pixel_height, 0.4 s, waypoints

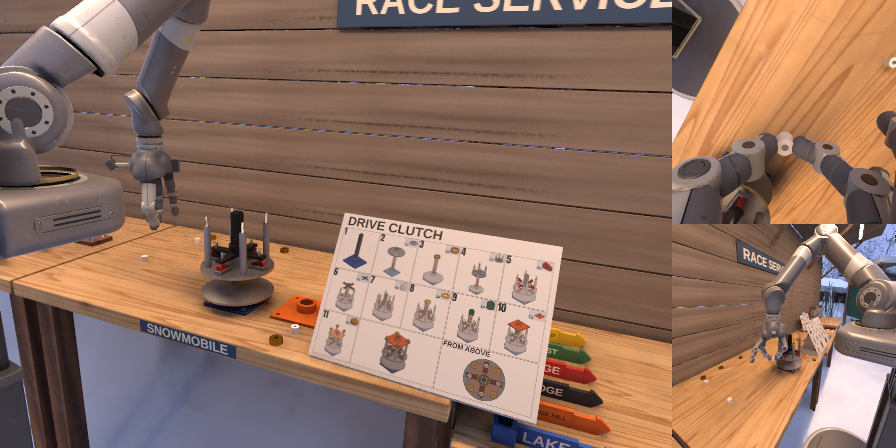R -442 311 1084, 0 100 1, -16 -1 99, 11, tips 0 -17 175, 30 95 176, 0 17 177, -30 98 175. Base. Camera 496, 1 27 96, 100 -5 0

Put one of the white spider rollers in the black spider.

R193208224499476500489t500511496i500499500m500483493r500496501 B500500500
